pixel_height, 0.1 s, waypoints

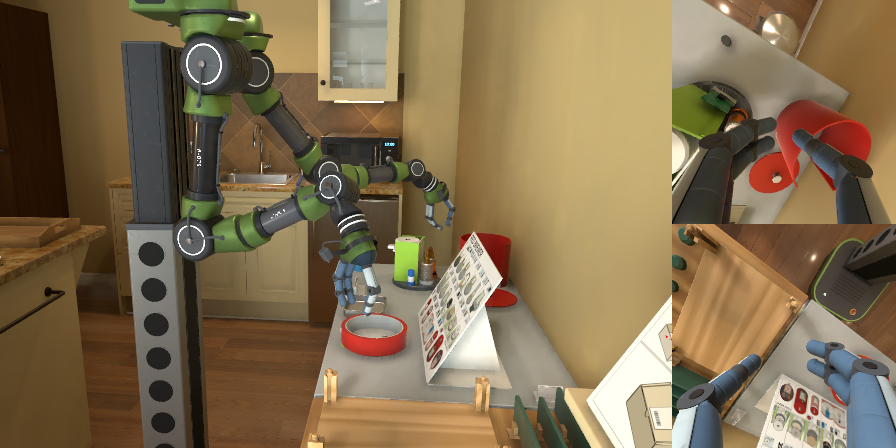R 46 423 1092, 0 100 0, -56 0 83, 49, tips 0 -34 146, 12 33 147, -12 32 147. L 387 460 1967, 26 96 7, 93 -27 25, 18, tips 0 18 146, 12 -16 146, -12 -17 146. Base. Camera 656, 0 23 97, 100 -1 0

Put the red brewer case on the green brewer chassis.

R356302232500500500499t500500500i500500500m500500500 L442223196500500500501t500500500i500500500m500500500 B501503485
